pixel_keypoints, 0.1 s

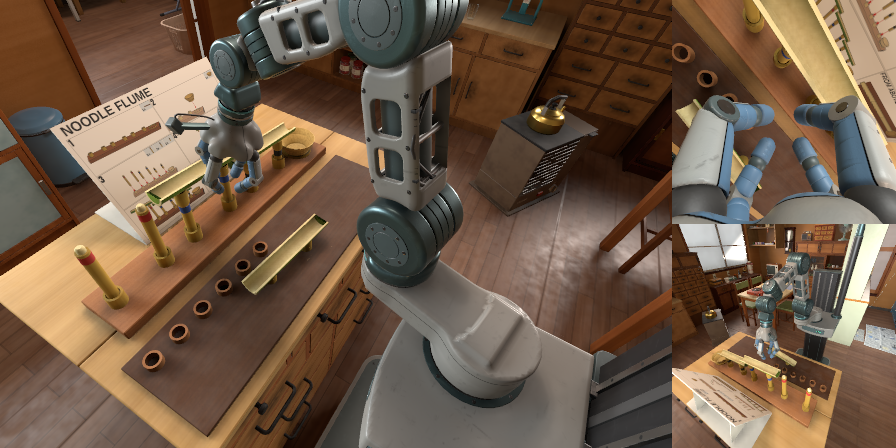R -223 -93 732, -31 59 74, 38 -64 67, 37, tips 0 -28 157, 28 0 157, 0 28 157, -28 0 157. Base. Camera 694, 6 -67 -74

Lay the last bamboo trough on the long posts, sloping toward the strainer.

R399369508393453508401429503t500500500i500500500m500500500 B500500500
